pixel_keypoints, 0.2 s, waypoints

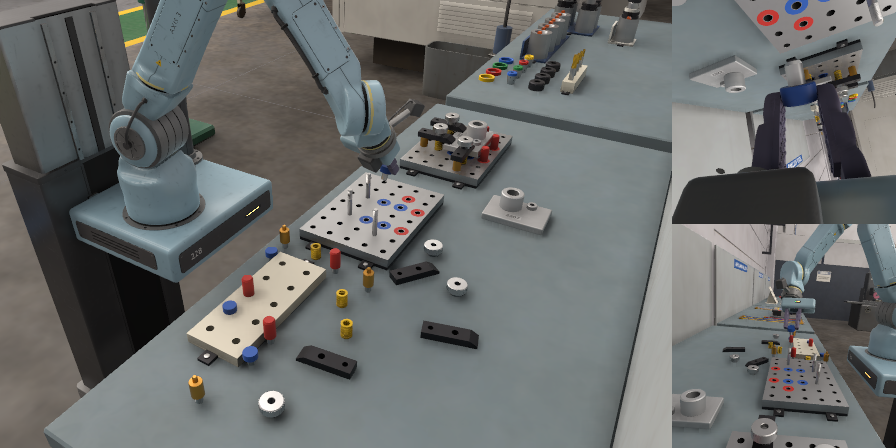R 104 -107 1055, 35 40 85, -76 -41 50, 22. Base. Camera 667, 0 -83 -56

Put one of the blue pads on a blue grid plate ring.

R554357510569393528559389513
